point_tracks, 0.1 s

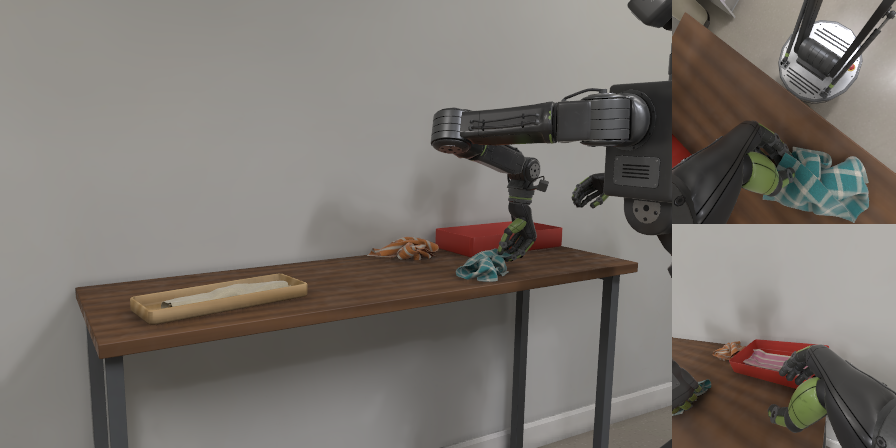R 714 -66 1799, -69 70 -19, -52 -29 80, 44, tips 15 17 124, 21 76 125, 4 77 126, -13 78 122, -27 79 110. L 434 76 1619, -65 76 -3, -72 -64 -27, 8, tips 15 -36 124, 21 -59 125, 4 -60 125, -12 -55 122, -28 -57 110. Base. Camera 376, 0 -99 -16
0: (609.4, 171.5, 1.822)
1: (593.7, 203.0, 1.773)
2: (574.8, 197.1, 1.825)
3: (0.015, 0.017, 0.124)
4: (0.021, 0.076, 0.125)
5: (0.004, 0.077, 0.126)
6: (-0.013, 0.078, 0.122)
7: (-0.027, 0.079, 0.110)
10: (533.3, 217.4, 1.623)
11: (499.7, 249.1, 1.616)
12: (506.9, 256.0, 1.623)
13: (0.015, -0.036, 0.124)
14: (0.021, -0.059, 0.125)
15: (0.004, -0.060, 0.125)
16: (-0.012, -0.055, 0.122)
17: (-0.028, -0.057, 0.110)
base: (0.000, 0.000, 0.000)

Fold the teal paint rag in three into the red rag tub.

0: (609.4, 171.5, 1.823)
1: (593.7, 203.0, 1.773)
2: (574.8, 197.1, 1.825)
4: (0.021, 0.077, 0.125)
7: (-0.027, 0.080, 0.110)
10: (533.4, 216.9, 1.623)
11: (500.9, 249.7, 1.617)
12: (506.0, 254.5, 1.622)
13: (0.016, -0.049, 0.120)
14: (0.020, -0.052, 0.123)
15: (0.004, -0.056, 0.124)
16: (-0.012, -0.056, 0.122)
